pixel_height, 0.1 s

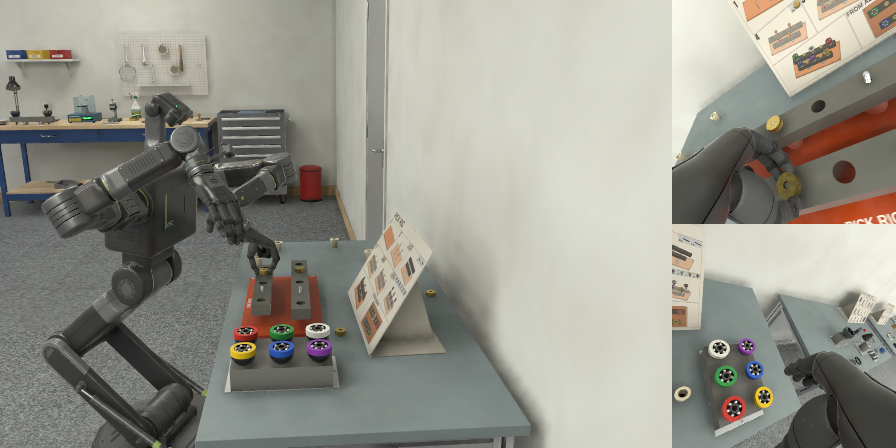R -257 385 1346, 0 100 1, 72 0 -70, 96, tips 15 -12 123, 21 106 124, 4 106 125, -13 107 122, -28 104 102. L -223 614 1743, 0 100 0, -95 0 -31, 22, tips 15 -29 124, 24 -66 125, 6 -66 125, -10 -41 64, -21 -39 57. Base. Camera 706, 0 26 97, 100 1 0

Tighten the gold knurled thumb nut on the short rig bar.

R224232321500500500500 L262268094500557500485t500487496i499509498m500507497r500500497l501500498
